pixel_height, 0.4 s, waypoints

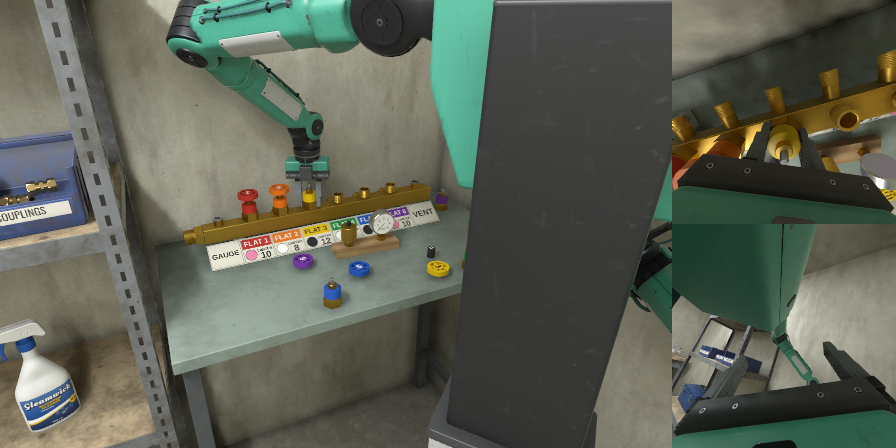R 326 277 664, -75 -60 28, 58 -41 70, 110. L -83 506 1151, 0 100 0, 100 0 -8, 38. Base. Camera 609, -1 45 89, 100 2 0

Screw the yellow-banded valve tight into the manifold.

R552186331500500499500 L309200103501501501529 B500500500
